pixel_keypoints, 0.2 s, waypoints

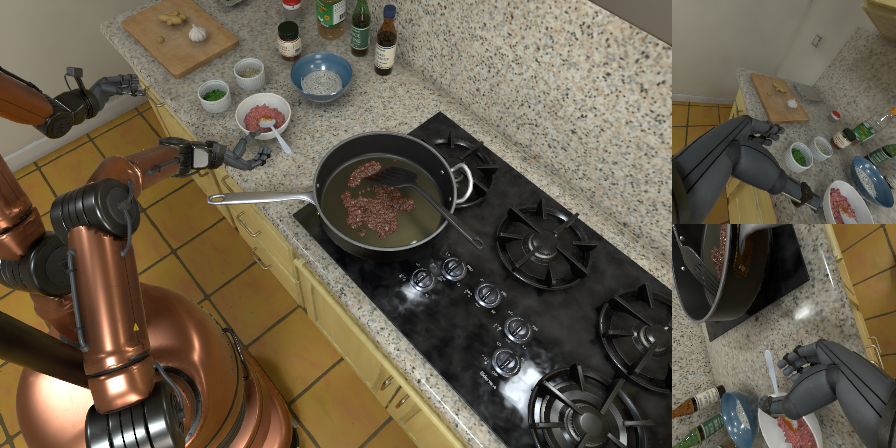R -180 -197 1085, 64 -68 36, 35 68 65, 41, tips 13 13 104, 17 67 105, 3 66 106, -10 65 102. L -467 -325 1049, 87 -20 45, 48 56 -68, 81, tips 13 10 103, 18 -89 104, 3 -89 105, -11 -90 102. Camera 962, -1 -49 -87

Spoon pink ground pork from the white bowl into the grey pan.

R389424532427374523433398522t500499500i500499500m500498500r500498500 L245298500
